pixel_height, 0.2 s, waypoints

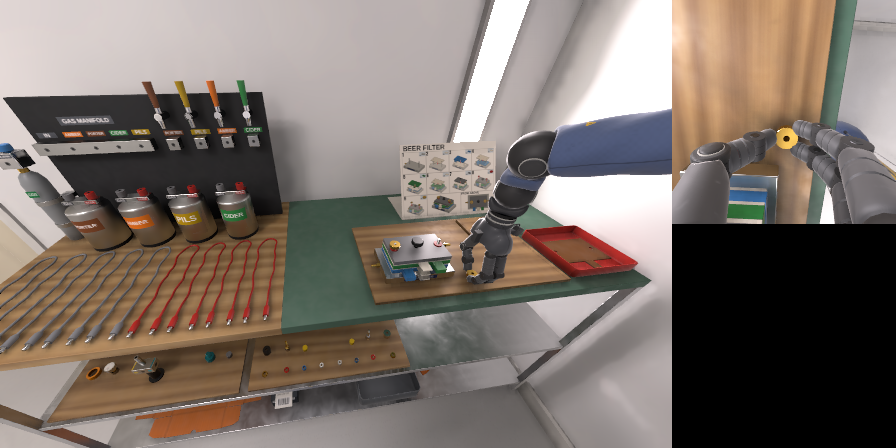R 400 504 452, 0 100 0, 13 0 -99, 17, tips 0 -20 175, 15 20 177, -15 20 177. Base. Camera 540, 0 59 81, 100 1 0

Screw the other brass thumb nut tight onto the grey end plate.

R476261072500500500485t500515494i500487495m500487495 B500500500
